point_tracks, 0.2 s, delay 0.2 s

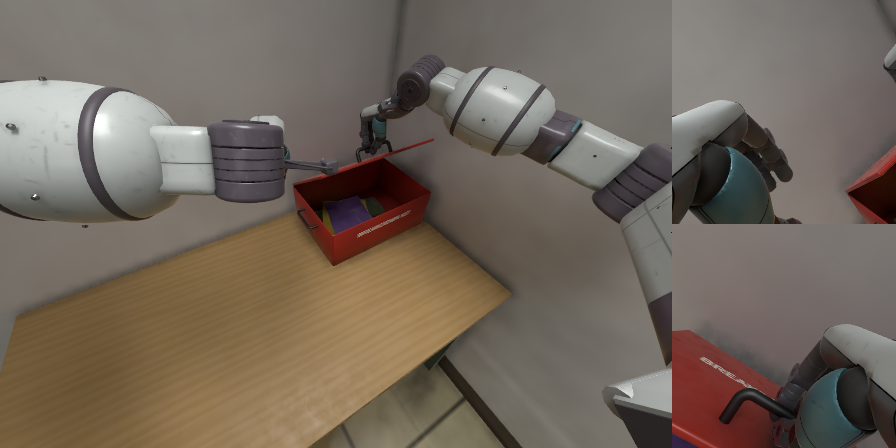R 110 -233 797, -1 67 74, -50 -64 58, 0, tips 21 52 151, 30 67 154, 6 66 154. L -124 -118 545, -10 30 95, 19 94 -28, 40, tips 21 -28 153, 30 -88 154, 6 -88 154. Base. Head -12 45. Camera 1545, 0 -71 -71
0: (375.7, 108.3, 0.708)
1: (372.7, 149.0, 0.791)
2: (368.9, 145.9, 0.802)
3: (0.021, 0.052, 0.151)
4: (0.030, 0.067, 0.154)
5: (0.006, 0.066, 0.154)
10: (267.5, 130.3, 0.431)
11: (277.7, 179.4, 0.536)
12: (274.0, 154.3, 0.553)
13: (0.021, -0.028, 0.153)
14: (0.030, -0.088, 0.154)
15: (0.006, -0.088, 0.154)
base: (0.000, 0.000, 0.000)
head: (-0.211, 0.786)

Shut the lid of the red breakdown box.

0: (380.8, 119.9, 0.707)
1: (376.1, 158.6, 0.793)
2: (372.2, 155.2, 0.803)
3: (0.025, 0.071, 0.143)
4: (0.029, 0.047, 0.146)
5: (0.007, 0.058, 0.149)
10: (235.2, 147.1, 0.401)
11: (252.9, 200.2, 0.501)
12: (250.6, 170.8, 0.523)
13: (0.021, -0.025, 0.153)
14: (0.030, -0.091, 0.155)
15: (0.006, -0.092, 0.154)
